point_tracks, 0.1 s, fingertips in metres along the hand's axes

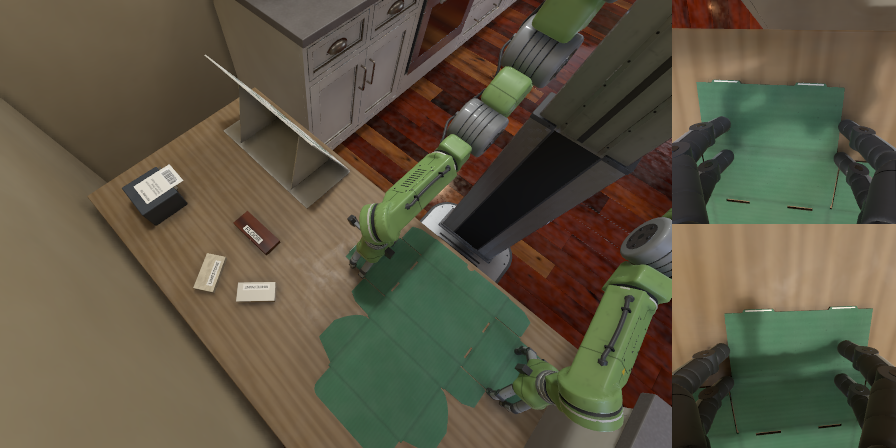R 103 85 847, 5 35 93, 69 -69 22, 104, tips 18 -60 147, 18 60 147, -18 60 147, -18 -61 146. L 423 368 727, 5 35 94, -69 69 -22, 104, tips 18 60 147, 18 -60 146, -18 -60 146, -18 61 147. Base. Camera 1625, 2 -41 -91
0: (374.9, 240.7, 0.735)
1: (356.8, 269.3, 0.834)
2: (386.2, 237.9, 0.861)
3 thumb: (0.018, -0.060, 0.147)
4 index: (0.018, 0.060, 0.147)
5 middle: (-0.018, 0.060, 0.147)
6 ring: (-0.018, -0.061, 0.146)
10: (540.4, 383.6, 0.615)
11: (496.1, 397.2, 0.713)
12: (525.1, 355.9, 0.741)
13 thumb: (0.018, 0.060, 0.147)
14 index: (0.018, -0.060, 0.146)
15 middle: (-0.018, -0.060, 0.146)
16 ring: (-0.018, 0.061, 0.147)
base: (0.000, 0.000, 0.000)

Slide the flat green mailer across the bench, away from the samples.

0: (379.5, 232.5, 0.745)
1: (361.4, 261.4, 0.845)
2: (390.3, 230.5, 0.871)
4 index: (0.018, 0.060, 0.146)
6 ring: (-0.018, -0.058, 0.147)
10: (542.8, 370.9, 0.626)
11: (499.1, 385.3, 0.726)
12: (527.8, 345.3, 0.752)
16 ring: (-0.018, 0.059, 0.147)
